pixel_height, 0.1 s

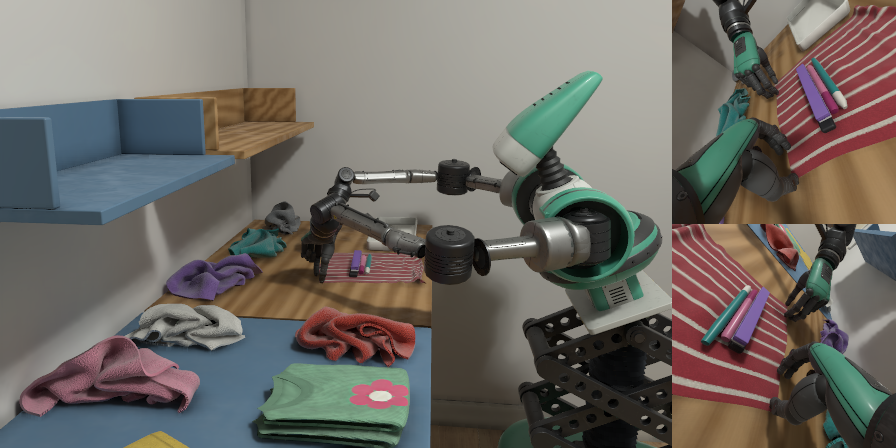R -27 495 1739, -18 98 -1, -29 -6 -96, 36, tips 15 22 124, 24 72 125, 7 73 126, -10 41 66, -21 39 60. L -40 496 1528, -11 99 1, 12 2 -99, 36, tips 15 -21 124, 24 -72 125, 6 -72 126, -10 -40 66, -22 -39 59. Base. Camera 511, 0 23 97, 100 0 0

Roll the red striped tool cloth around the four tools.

R327249020500500500499t500500500i500500500m500500500r500500500l500500500 L321272019500500500501t501501500i500500500m500500500r500500499l500500500 B500500500
